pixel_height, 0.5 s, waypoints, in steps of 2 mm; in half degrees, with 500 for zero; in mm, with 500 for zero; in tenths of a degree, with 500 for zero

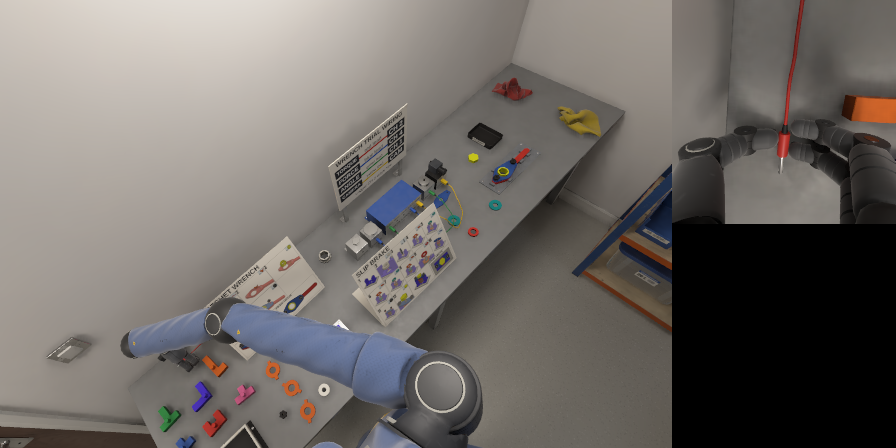R -812 1444 309, -1 100 0, 76 1 -65, 12, tips 0 -18 158, 15 17 159, -15 16 159. Base. Camera 2245, -12 85 52, 99 14 0

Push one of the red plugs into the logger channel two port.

R188356399500500500494t500504498i500495499m500495499 B500500500
